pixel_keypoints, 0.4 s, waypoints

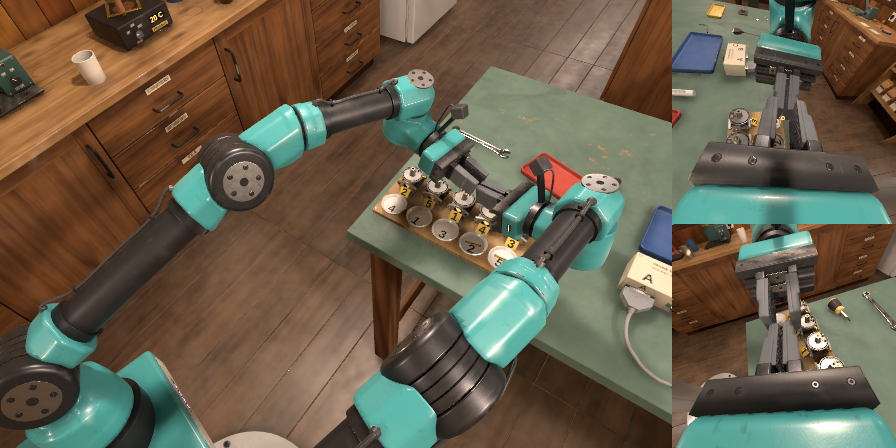R 284 -58 835, -62 -44 65, 75 -57 33, 3. L 266 -83 838, 66 68 -32, -75 57 -34, 18. Camera 1692, -9 -59 -80

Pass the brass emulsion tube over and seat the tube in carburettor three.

R704493501643456502649448500 L586368503620441526633426525
